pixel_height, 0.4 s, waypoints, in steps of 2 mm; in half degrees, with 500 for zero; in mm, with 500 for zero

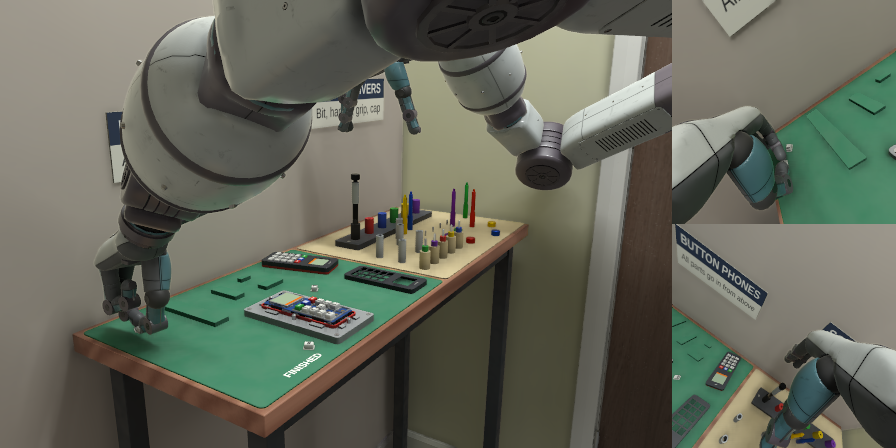R 79 88 1081, 0 100 0, -87 0 49, 119, tips 21 -14 152, 30 130 154, 6 130 155. L -267 328 701, 0 100 0, 80 0 -60, 0, tips 24 -45 134, 27 -69 136, 9 -55 79. Camera 1146, 0 25 97, 100 1 0

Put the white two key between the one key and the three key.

R377123529 L159317416500540500501t501495498i501504498m500500499
